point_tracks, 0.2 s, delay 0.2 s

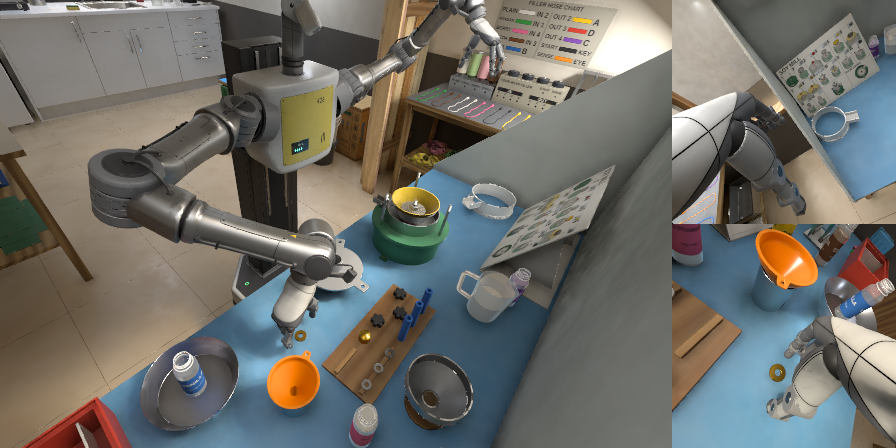R -77 239 728, 8 62 78, -60 65 -46, 43, tips 12 12 134, 16 96 135, 6 47 80, -11 43 71. L 490 -542 1102, -7 76 65, -74 -48 48, 104, tips 9 10 133, 25 -112 135, 7 -113 135, -11 -113 131. Base. Camera 1464, 7 -76 -65
0: (292.2, 304.7, 0.634)
1: (310.4, 315.9, 0.742)
2: (292.6, 337.9, 0.713)
3: (0.012, 0.012, 0.134)
4: (0.016, 0.096, 0.135)
5: (0.006, 0.047, 0.080)
6: (-0.011, 0.043, 0.071)
10: (488.6, 27.8, 1.024)
11: (459.0, 63.5, 1.131)
12: (492.7, 72.0, 1.072)
13: (0.009, 0.010, 0.133)
14: (0.025, -0.112, 0.135)
15: (0.007, -0.113, 0.135)
16: (-0.011, -0.113, 0.131)
base: (0.000, 0.000, 0.000)

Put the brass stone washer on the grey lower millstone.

0: (292.0, 305.1, 0.634)
1: (310.1, 316.3, 0.742)
2: (293.0, 337.3, 0.714)
4: (0.016, 0.090, 0.136)
10: (488.6, 27.9, 1.024)
11: (459.0, 63.5, 1.131)
12: (492.7, 72.1, 1.072)
